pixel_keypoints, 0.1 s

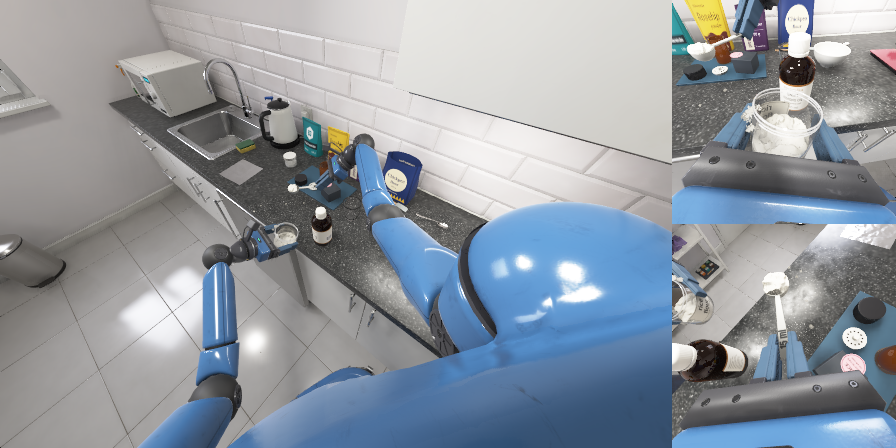R -62 -152 872, -70 52 49, -12 -76 64, 13. L -167 42 763, 68 -22 70, 60 71 -36, 77. Base. Head -29 50. Camera 724, 0 -64 -77

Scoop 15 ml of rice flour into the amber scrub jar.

R505411500483443505483438495 L429544505468546487457516494 B500500500
